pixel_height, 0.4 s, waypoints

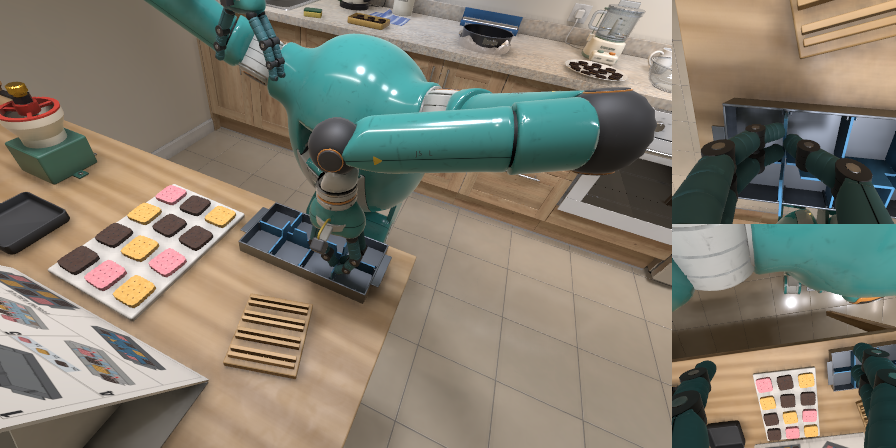R -157 245 709, 0 100 0, 86 0 -51, 126, tips 0 -75 146, 12 74 147, -12 74 147. L 42 460 384, 9 100 1, -91 8 41, 0, tips 0 8 145, 12 -7 146, -12 -7 146. Base. Camera 510, 6 69 72, 100 -8 0

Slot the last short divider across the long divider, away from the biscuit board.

L336264040t500486493i500509496m500511495
